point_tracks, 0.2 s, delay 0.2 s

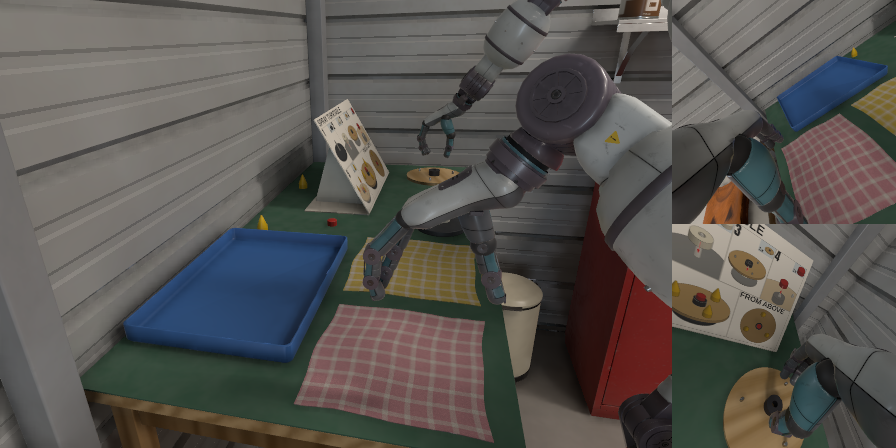R 340 -249 1536, 3 92 38, -78 -21 58, 57, tips 21 19 153, 30 97 155, 5 97 155. L 126 78 566, 3 93 38, 97 6 -22, 119, tips 22 14 152, 30 -130 154, 6 -130 154. Base. Camera 1290, -3 -92 -38
0: (436.9, 114.0, 1.490)
1: (445.5, 151.2, 1.513)
2: (424.7, 148.5, 1.558)
3: (0.021, 0.019, 0.153)
4: (0.030, 0.097, 0.155)
5: (0.005, 0.097, 0.155)
10: (441.3, 193.9, 0.521)
11: (493.7, 290.1, 0.551)
12: (380.3, 279.8, 0.582)
13: (0.022, 0.014, 0.152)
14: (0.030, -0.130, 0.154)
15: (0.006, -0.130, 0.154)
base: (0.000, 0.000, 0.000)

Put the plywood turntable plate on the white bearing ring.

0: (436.7, 113.2, 1.501)
1: (445.2, 150.1, 1.525)
2: (424.5, 147.4, 1.570)
10: (441.4, 194.0, 0.521)
11: (493.8, 290.1, 0.551)
12: (380.4, 279.9, 0.582)
